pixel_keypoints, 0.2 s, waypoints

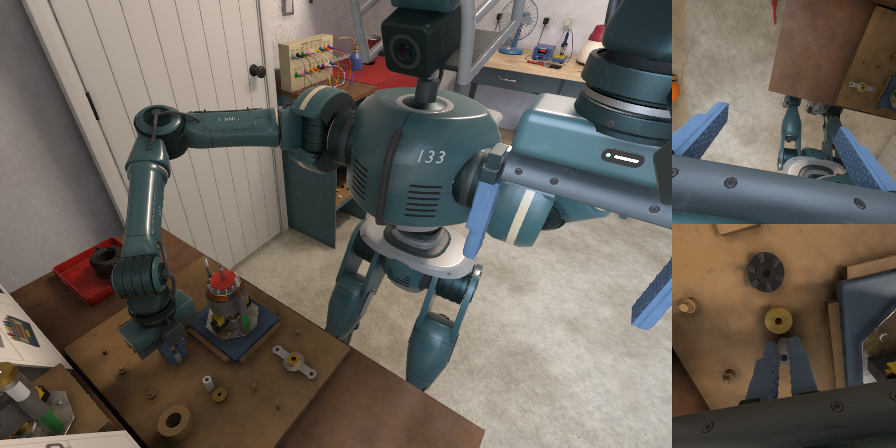R -305 246 667, -2 79 61, 58 -49 65, 12. L 167 37 270, -1 79 61, -82 -36 45, 110. Base. Camera 640, 1 -79 -61

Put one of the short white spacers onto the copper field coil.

R320628492334694499343682487 L796344500 B500500500
